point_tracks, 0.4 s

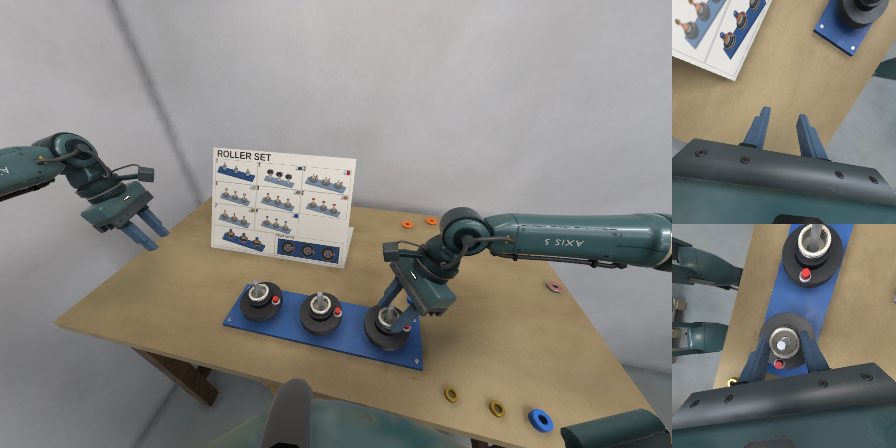R 107 174 436, -41 79 46, -27 -59 76, 42. L -416 33 518, 28 75 60, 7 61 -79, 38. Base. Camera 491, 0 -79 -61
0: (427.2, 269.8, 0.381)
1: (397.9, 327.7, 0.412)
2: (383.1, 299.0, 0.459)
10: (109.6, 194.7, 0.446)
11: (148.1, 246.0, 0.496)
12: (162.1, 229.5, 0.541)
base: (0.000, 0.000, 0.000)

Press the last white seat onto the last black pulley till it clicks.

0: (427.4, 269.1, 0.379)
1: (398.9, 329.1, 0.407)
2: (382.3, 296.9, 0.461)
10: (109.6, 194.6, 0.446)
11: (148.1, 246.0, 0.496)
12: (162.1, 229.5, 0.541)
